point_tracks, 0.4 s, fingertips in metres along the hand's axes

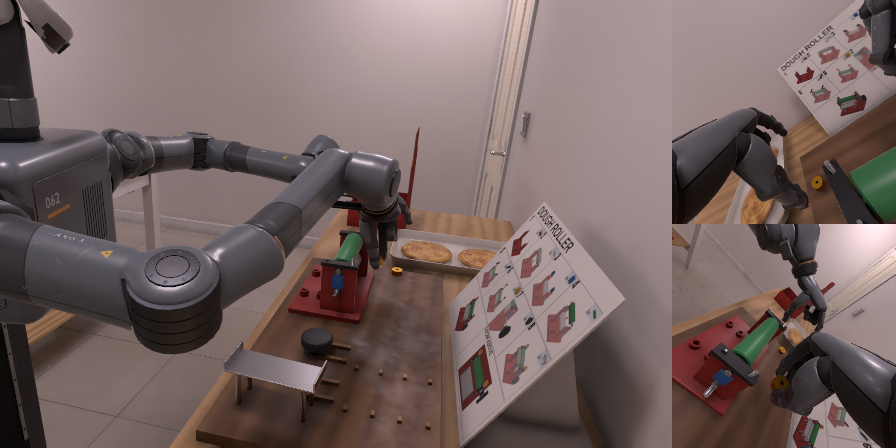R 77 61 898, 9 91 41, 17 -42 89, 18, tips 17 28 124, 25 63 125, 6 61 125, -13 41 57. L 120 -4 1097, 30 92 26, -94 24 25, 58, tips 17 4 123, 28 -97 125, 6 -43 74, -13 -41 66. Camera 509, 7 -94 -33
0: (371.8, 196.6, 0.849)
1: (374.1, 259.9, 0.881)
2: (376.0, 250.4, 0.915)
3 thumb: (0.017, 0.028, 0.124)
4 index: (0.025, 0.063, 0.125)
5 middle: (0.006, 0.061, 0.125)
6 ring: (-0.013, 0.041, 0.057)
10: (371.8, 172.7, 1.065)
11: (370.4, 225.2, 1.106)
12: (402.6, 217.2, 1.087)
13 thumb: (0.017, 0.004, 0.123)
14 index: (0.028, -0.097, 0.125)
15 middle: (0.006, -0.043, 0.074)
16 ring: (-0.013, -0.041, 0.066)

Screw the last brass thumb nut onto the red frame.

0: (357.4, 184.2, 0.846)
1: (353.9, 247.9, 0.877)
2: (351.5, 243.2, 0.897)
3 thumb: (0.018, 0.038, 0.121)
4 index: (0.025, 0.058, 0.124)
5 middle: (0.006, 0.056, 0.123)
10: (371.8, 172.6, 1.067)
11: (370.2, 225.2, 1.108)
12: (402.6, 217.1, 1.088)
13 thumb: (0.017, 0.005, 0.123)
15 middle: (0.006, -0.044, 0.074)
